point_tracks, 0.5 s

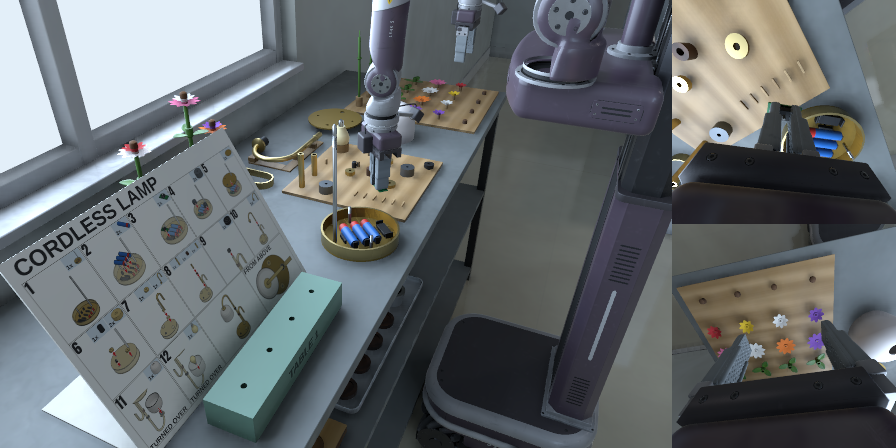R 370 -493 1544, 0 84 54, -42 50 -76, 94. L 93 -92 1144, 1 83 55, 35 51 -78, 14. Base. Camera 1421, 0 -84 -55
0: (468.9, 8.0, 1.478)
1: (467.8, 47.2, 1.587)
2: (458.5, 57.1, 1.500)
10: (380.4, 127.5, 1.078)
11: (381.7, 183.4, 1.131)
12: (375.1, 176.3, 1.157)
base: (0.000, 0.000, 0.000)

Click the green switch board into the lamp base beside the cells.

0: (468.9, 7.9, 1.478)
1: (467.8, 47.1, 1.587)
2: (458.6, 57.1, 1.500)
10: (387.3, 150.7, 1.007)
11: (387.8, 208.5, 1.062)
12: (382.0, 202.0, 1.083)
